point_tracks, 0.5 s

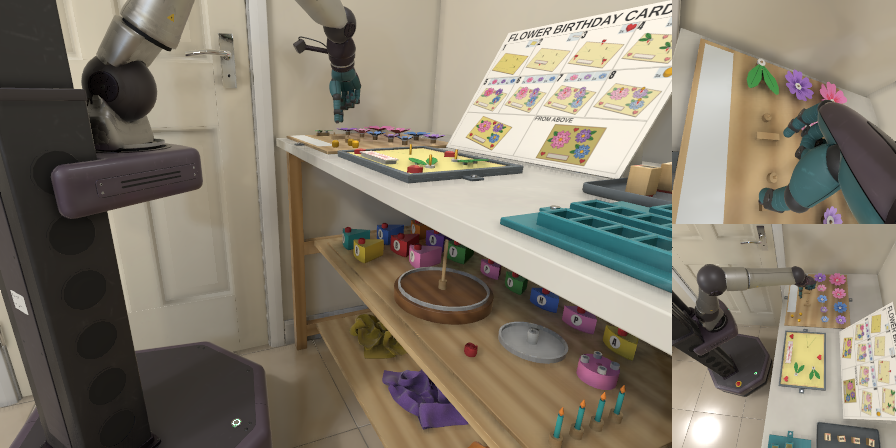R 9 -290 1047, 0 96 28, 14 -28 95, 46, tips 15 5 124, 15 88 125, 7 44 74, -10 40 66, -22 39 59. Base. Camera 901, 0 -95 -31
0: (338.5, 69.6, 1.013)
1: (336.8, 116.9, 1.016)
2: (339.9, 116.6, 1.078)
3: (0.015, 0.005, 0.124)
4: (0.015, 0.088, 0.125)
5: (0.007, 0.044, 0.074)
6: (-0.010, 0.040, 0.066)
7: (-0.022, 0.039, 0.059)
base: (0.000, 0.000, 0.000)

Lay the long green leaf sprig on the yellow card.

0: (322.2, 74.3, 1.140)
1: (325.6, 116.2, 1.141)
2: (320.8, 116.3, 1.203)
3: (0.015, 0.004, 0.125)
4: (0.016, 0.088, 0.126)
5: (0.007, 0.044, 0.073)
6: (-0.010, 0.040, 0.065)
7: (-0.021, 0.039, 0.059)
